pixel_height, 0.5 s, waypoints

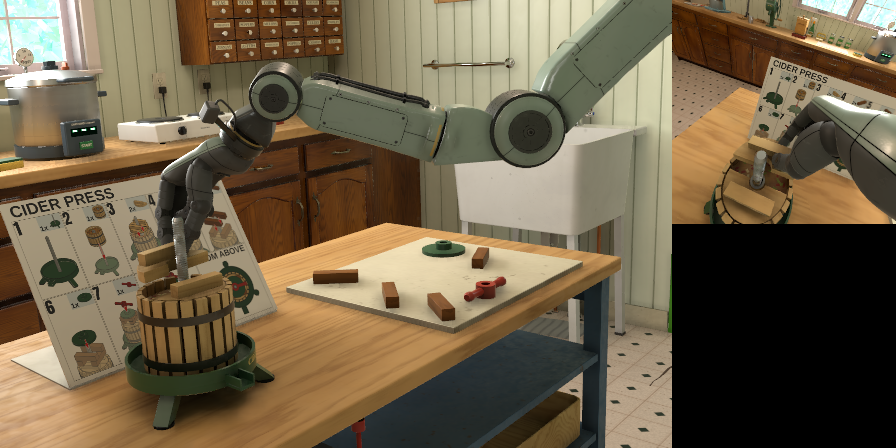R -244 270 1107, -25 93 -28, -74 0 68, 3, tips 21 41 148, 22 73 149, 9 54 76, -13 52 68. Base. Camera 482, -1 23 97, 100 5 0

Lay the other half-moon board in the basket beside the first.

R180248202501499500497t502510497i502490497m500500500r500499500
